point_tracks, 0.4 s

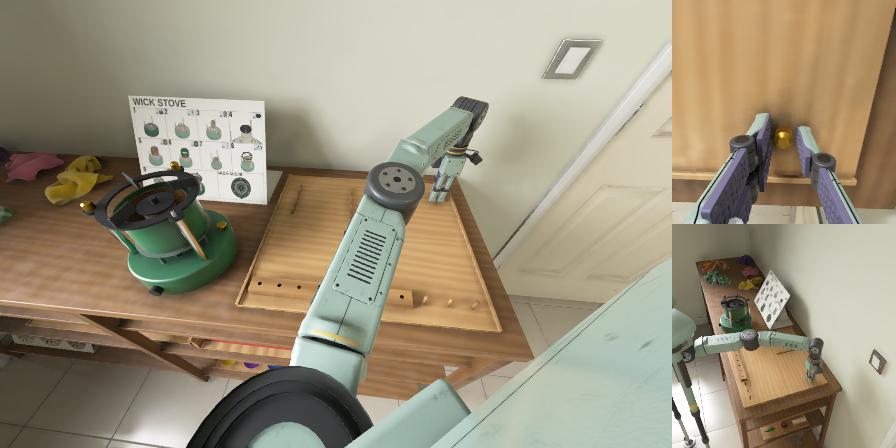R 322 -99 755, 0 69 72, 6 -72 69, 24. Base. Head -28 46. Camera 506, 0 -69 -72
0: (448.4, 158.7, 0.668)
1: (437.0, 196.4, 0.740)
2: (433.7, 187.8, 0.770)
base: (0.000, 0.000, 0.000)
head: (-0.488, 0.804)

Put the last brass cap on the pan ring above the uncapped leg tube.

0: (448.5, 158.7, 0.669)
1: (436.5, 194.8, 0.745)
2: (434.4, 189.3, 0.765)
